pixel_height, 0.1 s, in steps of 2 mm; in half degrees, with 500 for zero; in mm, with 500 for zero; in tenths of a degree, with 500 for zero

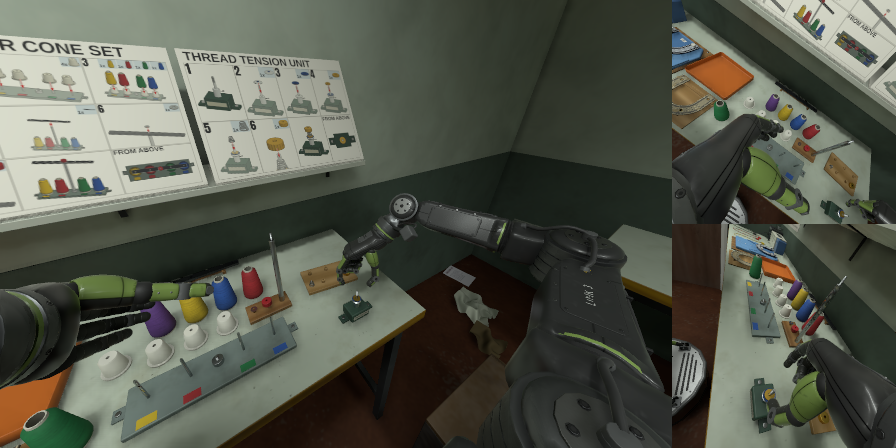R 54 423 426, -4 97 -22, -100 -4 2, 34, tips 18 15 120, 15 84 123, 6 44 74, -10 40 66, -21 39 60. L -208 216 198, 43 58 69, 90 -36 -25, 96, tips 15 12 123, 21 -106 124, 4 -106 125, -13 -107 122, -28 -104 102. Base. Camera 1321, 0 50 86, 100 0 0

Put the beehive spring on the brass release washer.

R356281449500500500535t499474504i500520501m500499500r500500500l500500500 L169292553500500500500 B500500500
